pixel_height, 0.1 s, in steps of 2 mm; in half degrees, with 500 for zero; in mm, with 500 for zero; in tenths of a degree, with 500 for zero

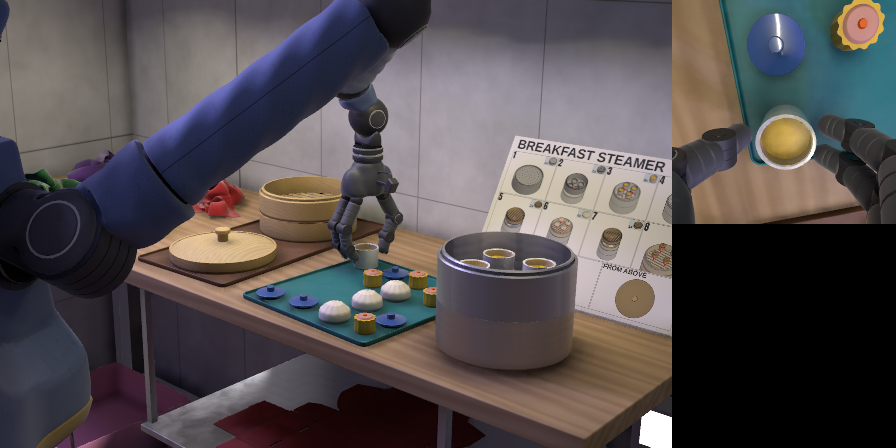R 62 589 1842, 0 100 -1, -84 -1 -55, 58, tips 0 -41 176, 15 40 178, -15 39 178. Base. Camera 1455, 0 28 96, 100 0 0

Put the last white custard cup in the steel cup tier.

R366246433500500500499t500502500i500498500m500498500
